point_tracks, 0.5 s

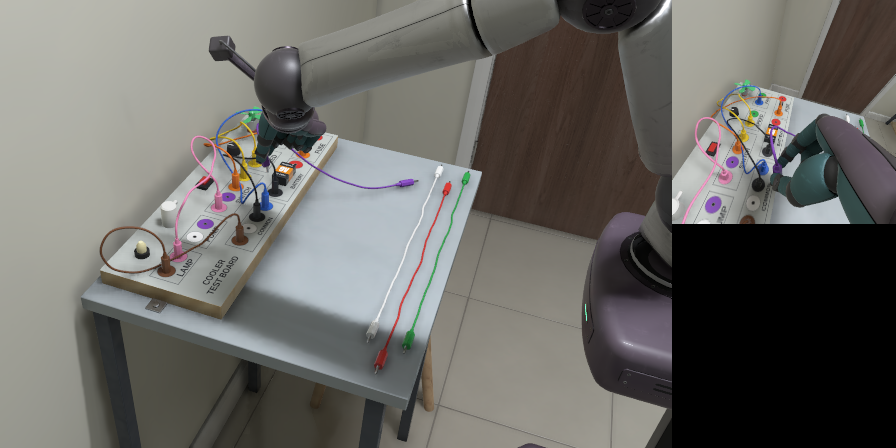R -101 -104 1022, -41 60 69, 44 -53 72, 0, tips 15 36 124, 16 57 125, 7 45 63, -10 43 56, -22 42 51. Base. Camera 1534, 7 -79 -61
0: (296.5, 90.7, 0.940)
1: (262.0, 154.1, 1.015)
2: (269.1, 147.8, 1.029)
3: (0.015, 0.036, 0.124)
4: (0.016, 0.057, 0.125)
5: (0.007, 0.045, 0.063)
6: (-0.010, 0.043, 0.056)
7: (-0.022, 0.042, 0.051)
base: (0.000, 0.000, 0.000)

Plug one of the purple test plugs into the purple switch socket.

0: (290.4, 71.8, 1.029)
1: (246.7, 137.4, 1.068)
2: (244.9, 130.5, 1.083)
3: (0.017, 0.049, 0.120)
4: (0.018, 0.043, 0.120)
